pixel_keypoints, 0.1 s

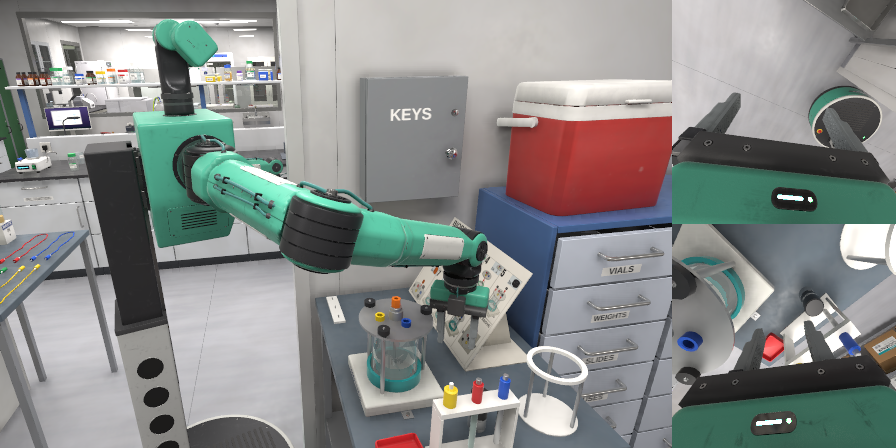R 254 244 887, 2 96 28, 91 10 -40, 52. L -272 -62 1925, 2 94 35, 44 30 -84, 110. Base. Camera 736, -2 -94 -35

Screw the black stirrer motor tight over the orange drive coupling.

R630613496609687489645692501 L438441500445484500436473500
